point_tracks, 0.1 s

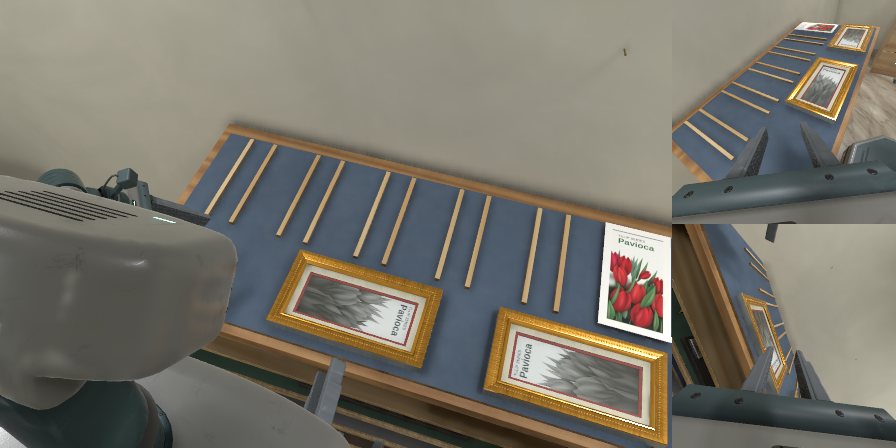R -10 240 948, 24 -64 73, 48 -57 -66, 40. L -241 18 1092, 71 23 66, 31 74 -60, 60. Base. Camera 1004, -1 -62 -78
0: (308.1, 441.7, 0.860)
1: (320.0, 380.9, 0.967)
2: (337.7, 365.7, 0.928)
10: (143.8, 216.9, 1.012)
11: (208.1, 249.4, 1.068)
12: (200.4, 216.7, 1.115)
base: (0.000, 0.000, 0.000)

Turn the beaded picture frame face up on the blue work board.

done
